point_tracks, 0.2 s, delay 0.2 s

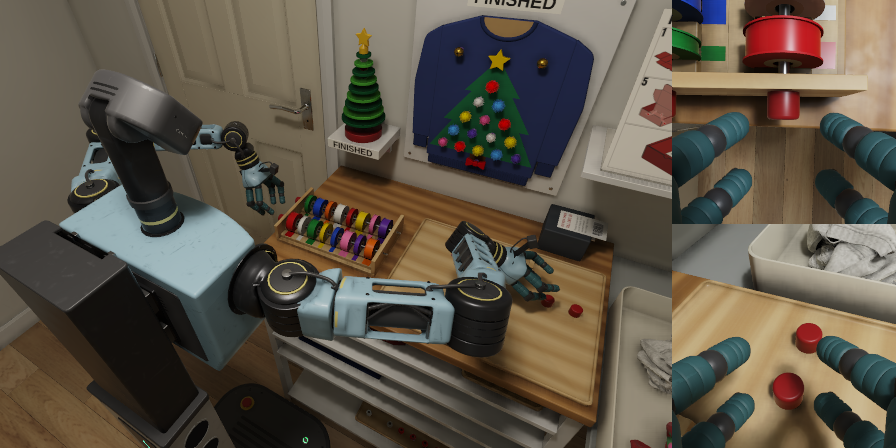R 475 133 916, 88 44 20, -16 66 -73, 35, tips 19 -26 131, 19 26 131, -19 26 131, -19 -26 131. L -186 -54 1162, 36 80 47, -48 59 -65, 38, tips 19 27 131, 19 -27 131, -19 -27 131, -19 27 131. Base. Camera 802, -4 -75 -66
0: (501.5, 259.5, 0.891)
1: (540.6, 272.3, 0.936)
2: (545.9, 290.9, 0.895)
3: (0.019, -0.026, 0.131)
4: (0.019, 0.026, 0.131)
5: (-0.019, 0.026, 0.131)
6: (-0.019, -0.026, 0.131)
10: (251.7, 168.2, 1.106)
11: (264.9, 209.9, 1.143)
12: (276.4, 198.6, 1.181)
13: (0.019, 0.027, 0.131)
14: (0.019, -0.027, 0.131)
15: (-0.019, -0.027, 0.131)
16: (-0.019, 0.027, 0.131)
base: (0.000, 0.000, 0.000)

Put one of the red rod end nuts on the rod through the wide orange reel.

0: (504.2, 263.4, 0.893)
1: (543.7, 275.1, 0.937)
2: (549.6, 293.6, 0.896)
3: (0.019, -0.025, 0.131)
4: (0.019, 0.025, 0.131)
10: (251.6, 168.3, 1.106)
11: (264.7, 210.1, 1.143)
12: (276.5, 198.7, 1.181)
13: (0.019, 0.028, 0.131)
14: (0.019, -0.028, 0.131)
